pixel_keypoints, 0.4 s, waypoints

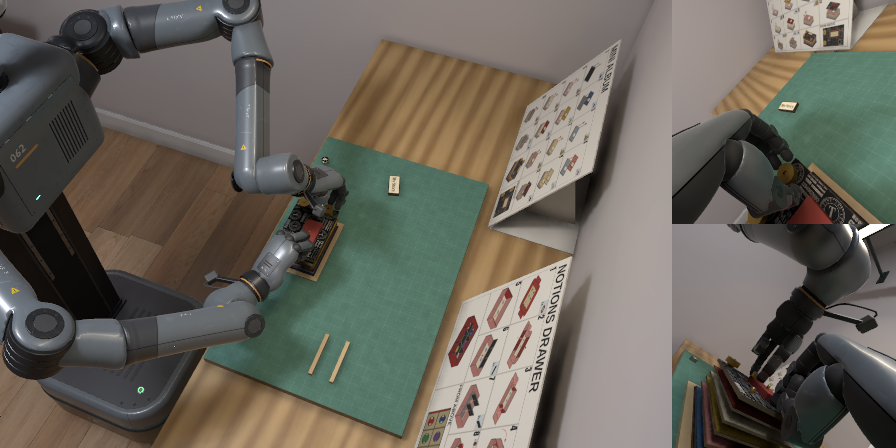R -71 41 1348, 54 -14 83, 40 -83 -40, 0, tips 23 44 80, 23 37 118, 6 44 75, -13 41 66. L -17 -33 1396, 1 59 81, -66 61 -44, 28, tips 16 -25 123, 26 -69 125, 6 -69 124, -13 -41 67. Base. Camera 1205, 0 -59 -81

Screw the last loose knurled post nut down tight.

R430540504464533505469518503t500500500i501508504m500500500r500500500 L490421501489481504493470498t501491499i500506499m500506499r500500499 B500500500
